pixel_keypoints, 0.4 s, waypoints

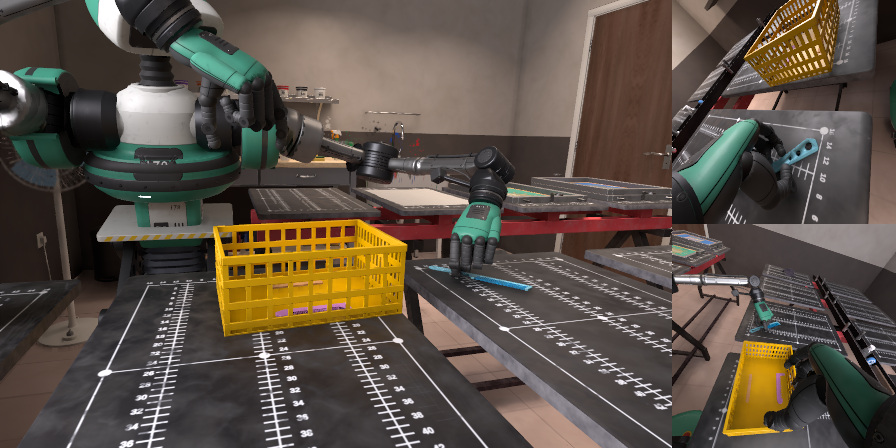R -115 -109 532, 0 84 55, 100 4 -5, 48, tips 15 3 125, 15 90 125, 6 43 74, -10 40 66, -22 39 60. L 225 95 741, -5 97 22, 51 -17 85, 5, tips 18 -32 106, 19 -59 109, 6 -45 63, -10 -43 56, -22 -41 51. Camera 242, 2 -98 -21

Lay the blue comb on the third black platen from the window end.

R399224498387372498436374499t501499500m500500500r500500499l500500500 L631481500624575503621582497t500502500i499498500m500500500r500501499l500500500
